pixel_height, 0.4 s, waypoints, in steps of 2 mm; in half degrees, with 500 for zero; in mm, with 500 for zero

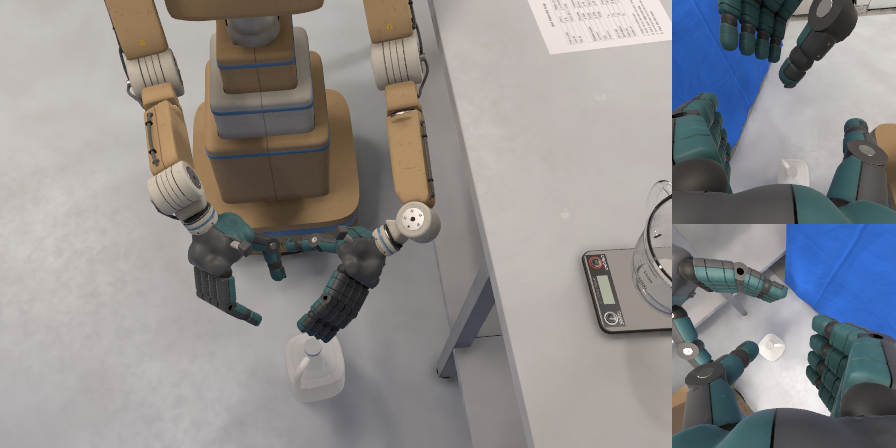R -160 1147 482, 45 82 -36, -63 0 -77, 75, tips 0 -52 180, 43 49 184, 14 49 184, -14 49 184, -43 49 184. L -70 1212 518, -83 47 -28, -27 10 96, 156, tips 0 104 176, 43 -101 179, 14 -101 179, -14 -101 179, -43 -101 179. Camera 1852, -1 88 48, 100 1 0

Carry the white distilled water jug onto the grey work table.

R262308302500500500501t500500500i500500500m500500500r500500500l500500500 L307302270500500500500t500500500i500500500m500500500r500500500l500500500
